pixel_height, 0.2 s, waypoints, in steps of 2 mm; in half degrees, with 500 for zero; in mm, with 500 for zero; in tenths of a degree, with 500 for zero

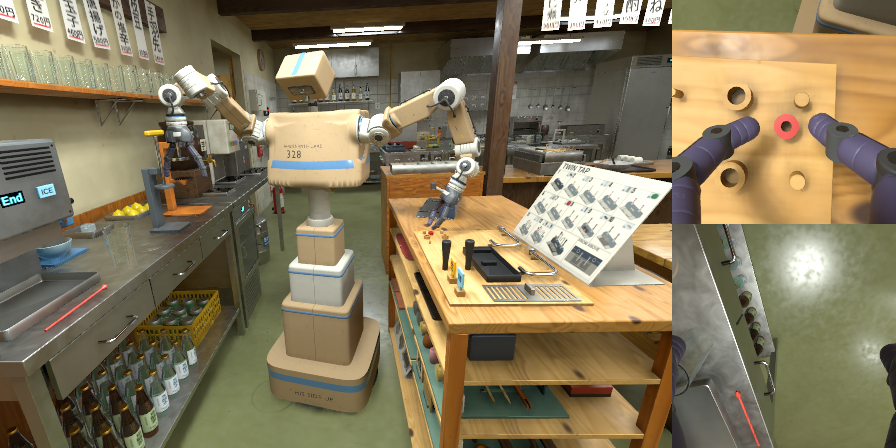R -499 156 1114, 0 100 0, 96 0 -28, 126, tips 0 -74 146, 0 74 147. L 345 396 1215, -50 87 -2, -4 0 100, 32, tips 0 25 147, 0 -24 147. Base. Camera 1296, -1 30 95, 100 4 0

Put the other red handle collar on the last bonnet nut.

R184172570500500500500 L431223450500500500499t500500500i500499500 B500500500
